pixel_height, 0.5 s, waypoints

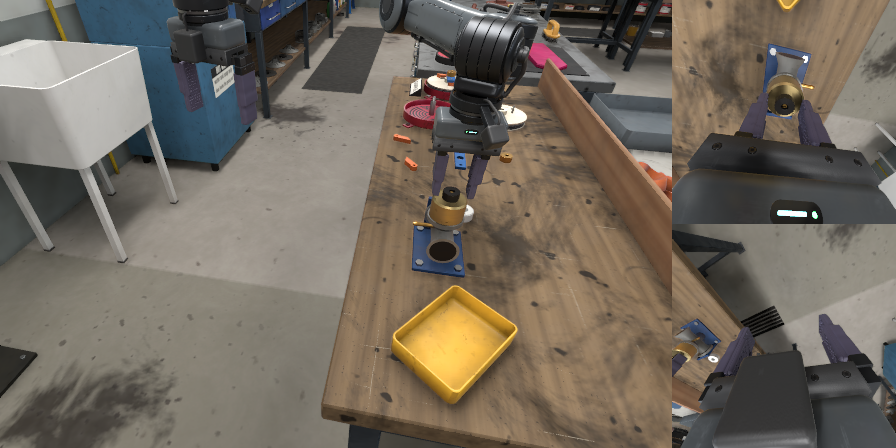R -174 234 569, 0 100 0, -90 0 43, 94. L 195 340 517, 0 100 1, -99 0 16, 44. Base. Camera 483, 1 63 78, 100 -1 0

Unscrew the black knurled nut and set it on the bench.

R220106249 L452189137499500499460 B500500500
